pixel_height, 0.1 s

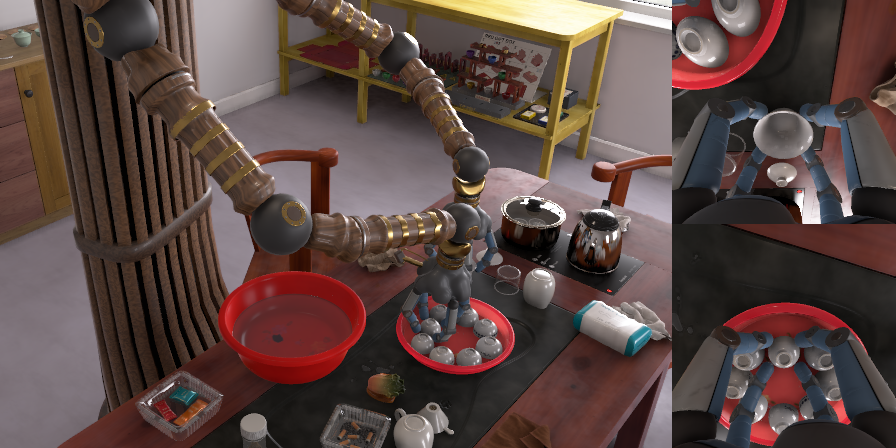R 233 1086 1346, -13 99 6, 94 10 32, 51, tips 0 -35 179, 35 0 179, 0 36 179, -36 0 179. L 321 1063 1547, 0 100 0, -100 0 -5, 72, tips 0 44 179, 45 0 179, 0 -48 178, -45 0 179. Base. Camera 1108, 1 52 85, 100 -2 0

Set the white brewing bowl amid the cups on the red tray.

R431322027505500510501t500500500i500500500m500500500r500500500 L458265045500500500492t500495500i495500500m500504500r505500500 B500500500
